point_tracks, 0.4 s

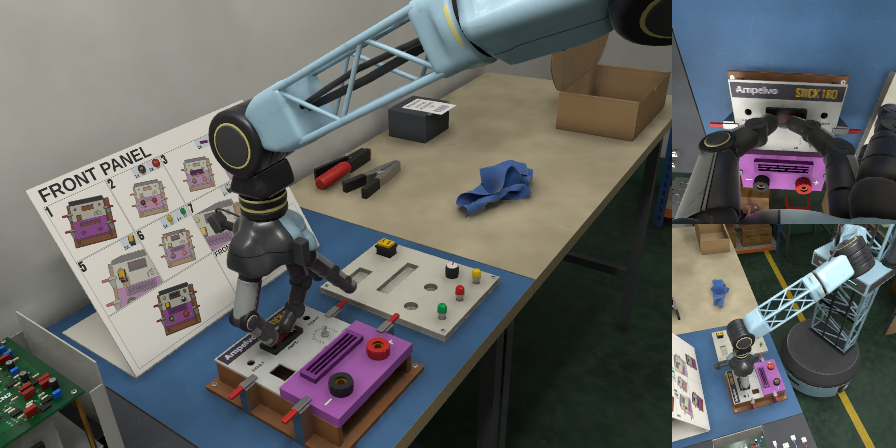R -79 139 891, 6 88 47, 62 -40 67, 10, tips 0 -20 174, 30 121 160, 0 13 176, -30 121 160. Camera 621, -7 -87 -48
0: (268.5, 248.8, 0.835)
1: (270.2, 329.5, 0.881)
2: (285.0, 318.6, 0.901)
3: (0.000, -0.020, 0.174)
4: (0.030, 0.121, 0.160)
5: (0.000, 0.013, 0.176)
6: (-0.030, 0.121, 0.160)

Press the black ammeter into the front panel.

0: (275.8, 227.4, 0.840)
1: (269.1, 314.9, 0.876)
2: (301.6, 290.9, 0.920)
3: (0.000, -0.036, 0.176)
4: (0.030, 0.124, 0.157)
5: (0.000, 0.031, 0.178)
6: (-0.030, 0.125, 0.157)
